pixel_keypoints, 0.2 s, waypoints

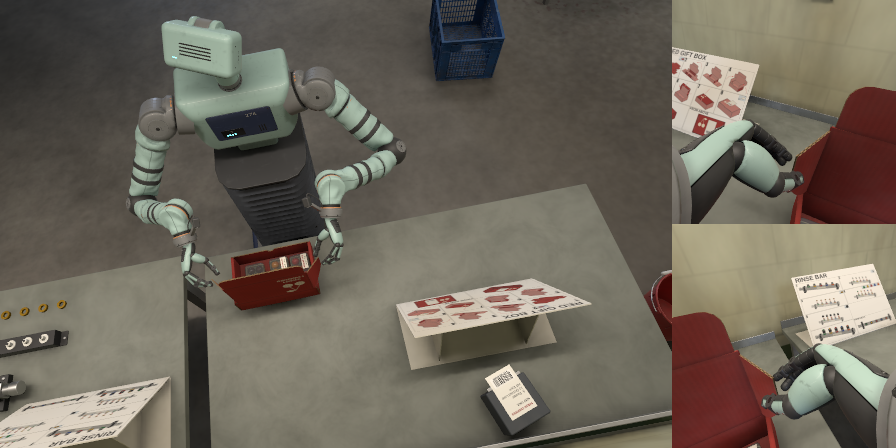R -350 152 1205, 77 56 30, -46 82 -33, 21, tips 17 22 105, 20 57 108, 4 53 105. L -42 94 1204, -51 80 32, -72 -60 34, 20, tips 14 -22 104, 13 -55 107, 3 -56 105. Base. Camera 2096, -9 -43 -90

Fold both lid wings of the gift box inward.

R317578477364576494361602489t497496499i498504497m500505500 L530517475495539493501562488t499503500i504495498m500496500 B500500500
